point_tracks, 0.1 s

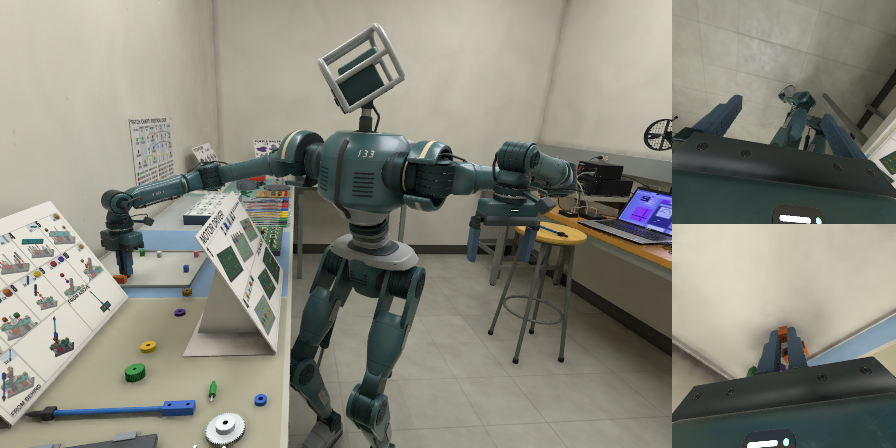R -619 137 1079, -4 96 29, 94 13 -30, 11. L 347 68 782, -5 95 29, -99 -2 -13, 110. Base. Camera 500, 5 -96 -29
0: (120.0, 230.8, 1.045)
1: (121.1, 268.5, 1.084)
2: (129.2, 270.3, 1.075)
10: (508.2, 200.0, 0.747)
11: (468.7, 254.5, 0.774)
12: (525.6, 254.8, 0.790)
base: (0.000, 0.000, 0.000)

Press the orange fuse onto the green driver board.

0: (118.8, 221.4, 1.037)
1: (121.3, 260.0, 1.074)
2: (126.7, 261.2, 1.068)
